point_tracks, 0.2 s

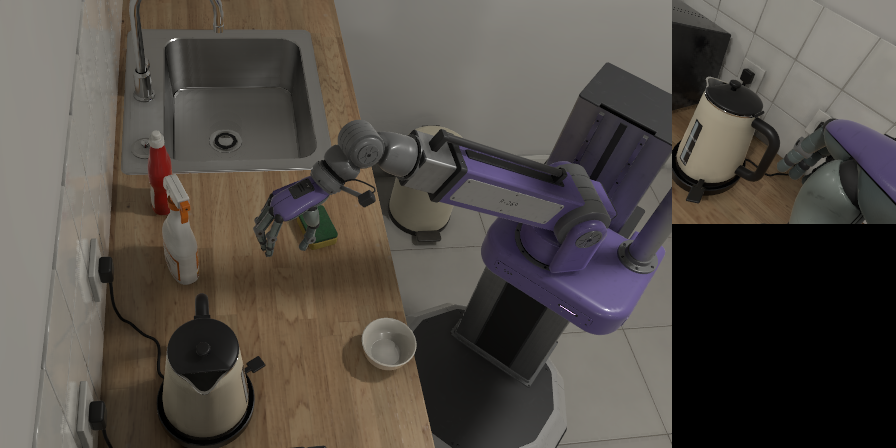R -90 40 1338, -19 78 59, -90 10 -42, 53, tips 15 14 122, 21 80 123, 4 83 123, -12 83 120, -28 84 106. Camera 2245, 11 -62 -78
0: (295.5, 191.1, 1.267)
1: (303.4, 242.9, 1.353)
2: (265.6, 247.2, 1.322)
3: (0.015, 0.014, 0.122)
4: (0.021, 0.080, 0.123)
5: (0.004, 0.083, 0.123)
6: (-0.012, 0.083, 0.120)
7: (-0.028, 0.084, 0.106)

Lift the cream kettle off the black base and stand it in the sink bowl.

0: (292.8, 192.9, 1.270)
1: (298.9, 249.1, 1.347)
2: (258.9, 247.7, 1.322)
3: (0.015, 0.013, 0.122)
4: (0.021, 0.081, 0.123)
5: (0.004, 0.082, 0.123)
6: (-0.012, 0.082, 0.120)
7: (-0.027, 0.084, 0.106)
